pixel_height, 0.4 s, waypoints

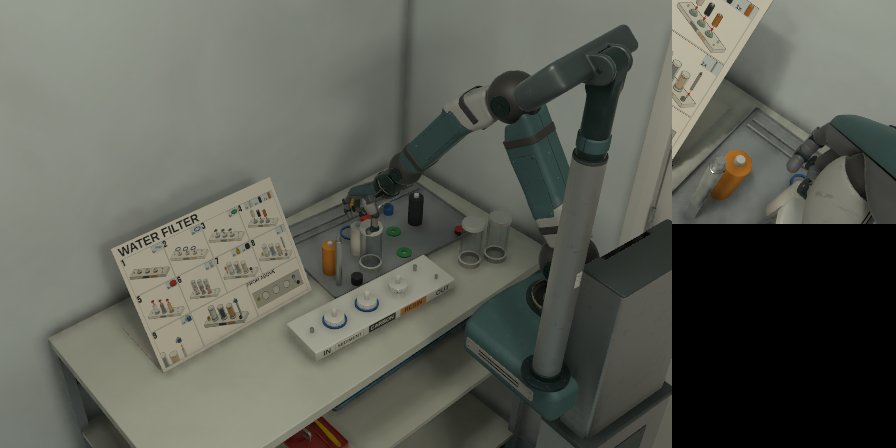R 42 1215 1584, -11 99 -10, -58 2 81, 39, tips 15 10 115, 15 84 115, 6 43 74. Base. Camera 1378, -1 61 79, 100 1 0

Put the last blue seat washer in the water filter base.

R351191162503514499501t500500500i500500500m500500500
